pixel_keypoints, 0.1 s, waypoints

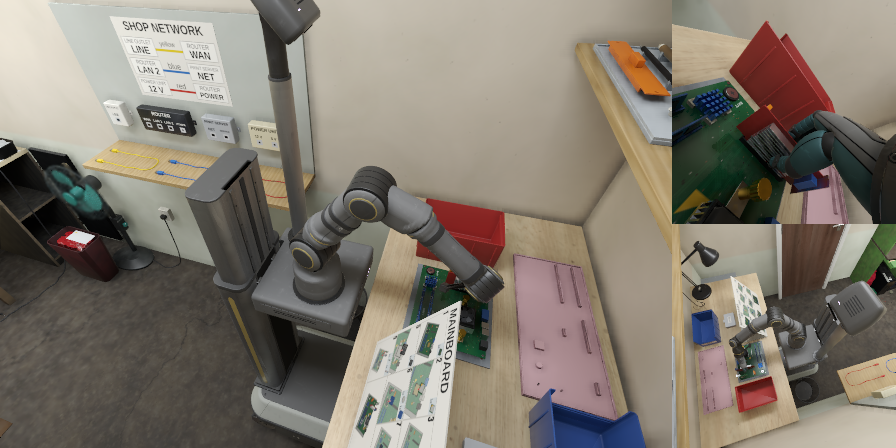R 362 166 931, 15 65 75, 32 -75 58, 7, tips 12 29 104, 17 49 105, 7 49 106. Base. Camera 839, -3 -72 -69

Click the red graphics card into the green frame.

R638552500631594503631585498t500500500i498501500m498500500 B500501500
